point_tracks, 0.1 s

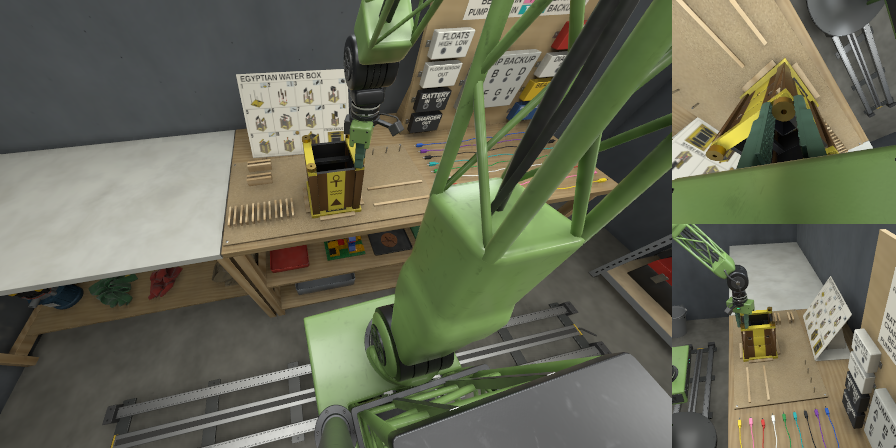R 66 -169 628, 0 59 81, -23 79 -58, 25. Camera 599, 0 -59 -81
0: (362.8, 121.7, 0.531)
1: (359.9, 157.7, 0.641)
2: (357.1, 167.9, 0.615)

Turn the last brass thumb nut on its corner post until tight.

0: (362.8, 121.3, 0.530)
1: (361.5, 159.1, 0.635)
2: (355.5, 165.7, 0.618)
